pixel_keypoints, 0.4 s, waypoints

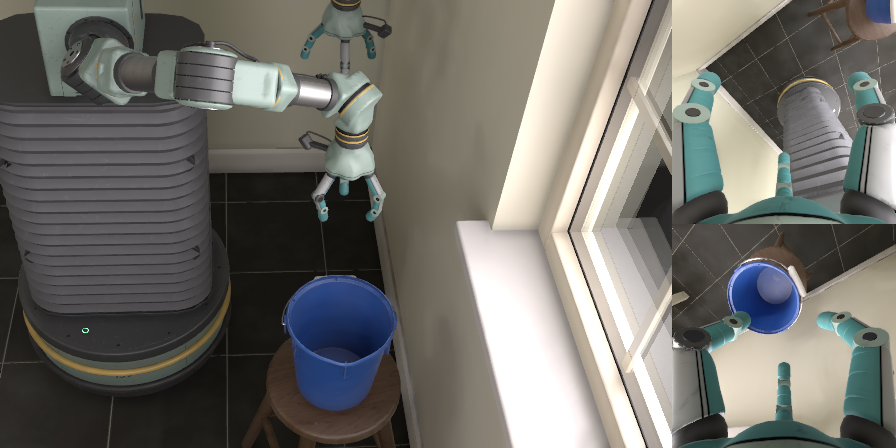R 19 -35 1684, -5 76 65, 83 -33 46, 84, tips 0 -50 147, 43 25 147, -43 25 147. L 9 -335 1883, -7 69 72, 9 72 -68, 142, tips 0 82 147, 71 -41 147, -71 -41 147. Camera 2074, 7 -69 -72

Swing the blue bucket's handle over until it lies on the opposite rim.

R508459548484542547525517545t500500500i500500500m500500500 L503256543
